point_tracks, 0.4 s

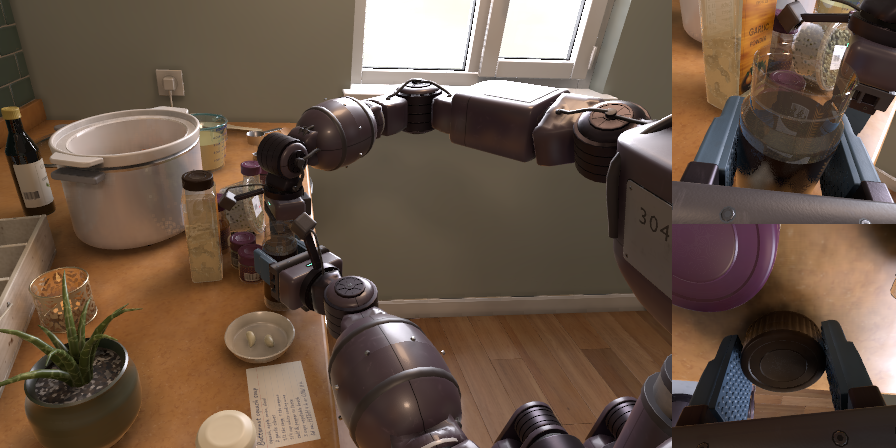R -97 35 884, -3 88 47, -37 -45 81, 51. L -91 51 730, -65 -36 67, 76 -28 58, 52. Camera 484, 4 -88 -48
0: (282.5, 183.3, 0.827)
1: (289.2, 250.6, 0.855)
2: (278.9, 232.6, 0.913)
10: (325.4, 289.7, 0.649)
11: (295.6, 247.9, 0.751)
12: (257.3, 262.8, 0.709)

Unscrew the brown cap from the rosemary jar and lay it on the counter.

0: (282.6, 187.7, 0.831)
1: (288.5, 253.1, 0.864)
2: (279.6, 237.5, 0.913)
10: (325.2, 290.4, 0.650)
11: (293.2, 249.7, 0.750)
12: (259.8, 262.7, 0.713)
